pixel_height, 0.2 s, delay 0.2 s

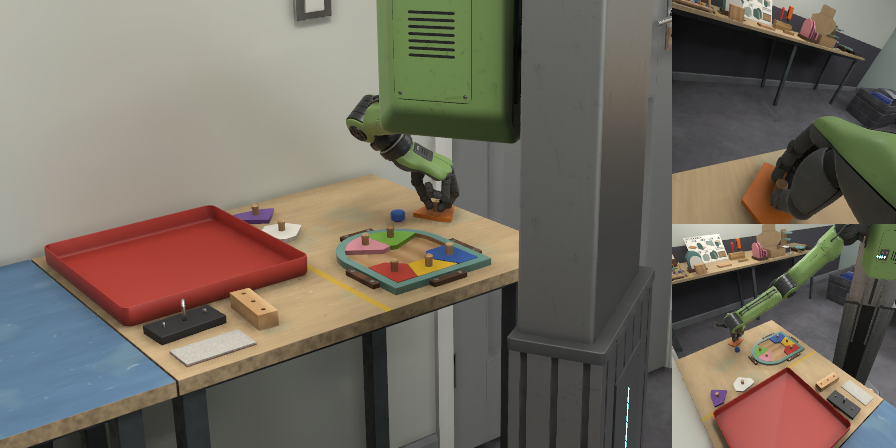R 159 700 2014, 8 97 24, 98 -4 -18, 7, tips 15 35 124, 24 58 125, 6 57 125, -10 40 64. Base. Camera 727, -1 34 94, 100 4 0

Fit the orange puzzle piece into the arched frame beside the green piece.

R434180068502491494493t501504499i500499499m500498499r500500499 B500500500
